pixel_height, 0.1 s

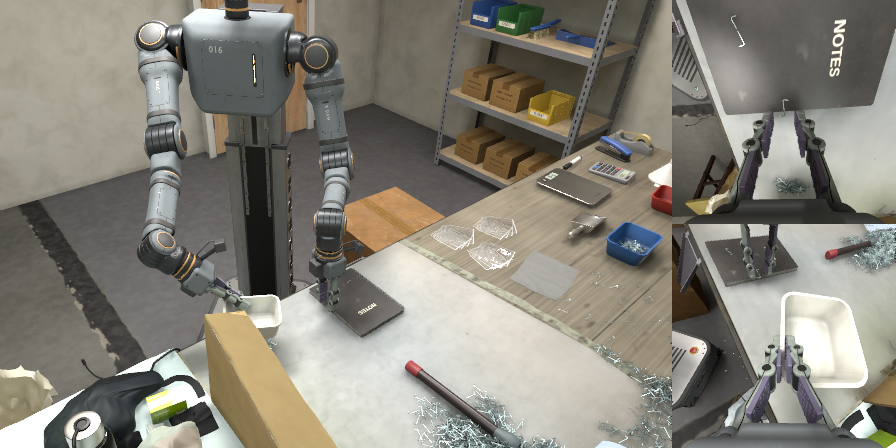R -187 833 907, 75 66 1, 17 -18 -97, 2. L 8 891 989, 0 100 0, 60 0 -80, 28. Camera 930, 2 56 83, 100 -3 0

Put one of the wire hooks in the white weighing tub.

R242302097500500500498 L324300039499496499500
